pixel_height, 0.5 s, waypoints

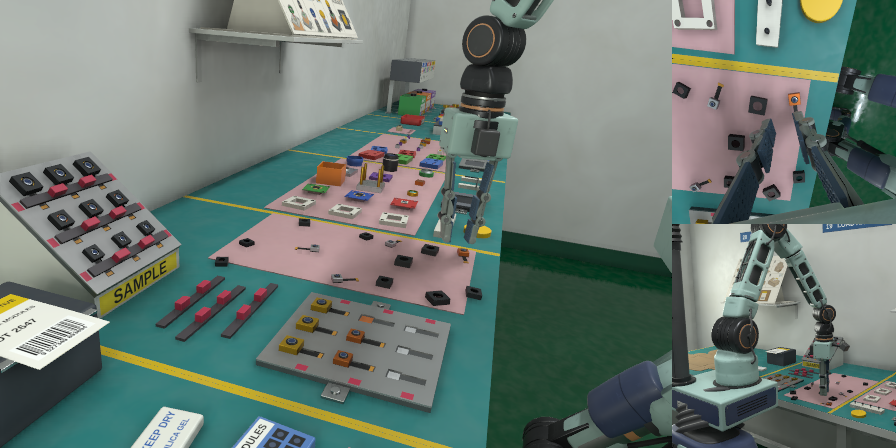R 218 275 769, -1 100 0, 100 1 6, 27. Base. Camera 330, 3 34 94, 100 -8 0

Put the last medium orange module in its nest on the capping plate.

R464230043501514499500 B500500500
